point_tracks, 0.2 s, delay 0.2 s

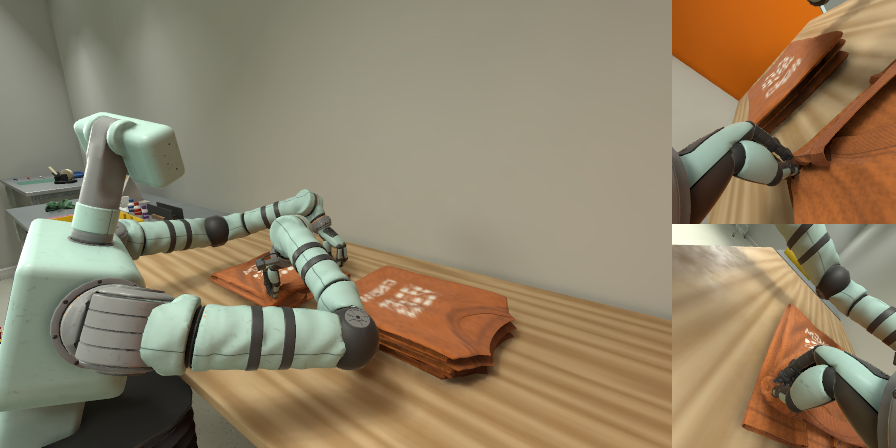R -149 174 881, 5 97 25, -55 -18 81, 0, tips 14 39 102, 18 48 105, 5 47 105. L 0 123 1042, 8 97 24, -80 -8 60, 0, tips 15 -35 104, 18 -47 107, 3 -38 102. Base. Camera 437, -4 -96 -27
0: (269.3, 247.5, 0.851)
1: (275.6, 295.5, 0.873)
2: (272.3, 292.7, 0.889)
3: (0.014, 0.039, 0.102)
4: (0.018, 0.048, 0.105)
5: (0.005, 0.047, 0.105)
10: (331.9, 225.4, 1.014)
11: (332.4, 265.0, 1.048)
12: (337.9, 266.0, 1.036)
13: (0.015, -0.035, 0.104)
14: (0.018, -0.047, 0.107)
15: (0.003, -0.038, 0.102)
base: (0.000, 0.000, 0.000)

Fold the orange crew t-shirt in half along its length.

0: (269.7, 250.6, 0.852)
1: (276.1, 298.5, 0.874)
2: (272.7, 295.6, 0.890)
3: (0.019, 0.070, 0.080)
4: (0.016, 0.021, 0.090)
5: (0.004, 0.035, 0.098)
10: (332.3, 227.8, 1.014)
11: (332.9, 267.3, 1.049)
12: (338.5, 268.3, 1.037)
13: (0.020, -0.075, 0.077)
14: (0.014, -0.015, 0.088)
15: (0.005, -0.031, 0.098)
